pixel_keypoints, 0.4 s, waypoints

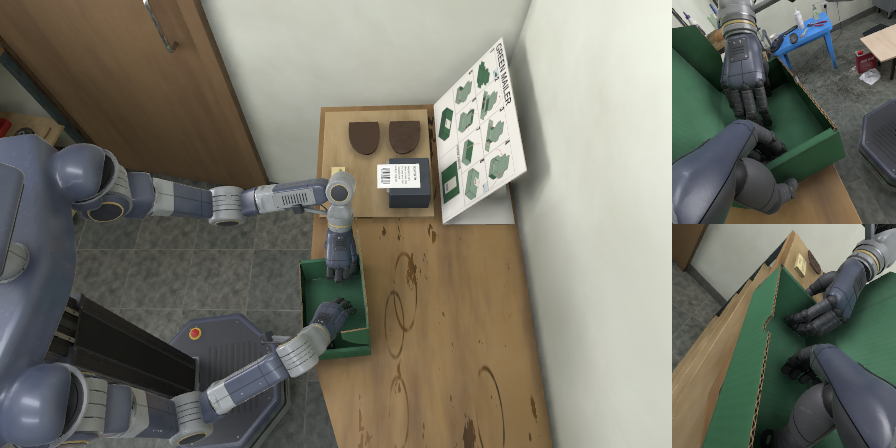R -2 257 1159, 30 46 83, 23 -88 41, 73, tips 14 2 124, 20 90 125, 4 90 125, -13 91 121, -28 92 108. L -12 113 1223, -9 47 88, -8 -88 46, 20, tips 15 -33 123, 21 -68 125, 3 -69 125, -12 -68 121, -28 -65 109. Base. Camera 2022, -8 -46 -89

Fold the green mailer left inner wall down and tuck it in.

R484635513495682514502633511t501502500i501499501m500500500r500500500l500500500 L499532501495556497495566504t502479493i499515496m502512496r500504500l500501500 B500500500
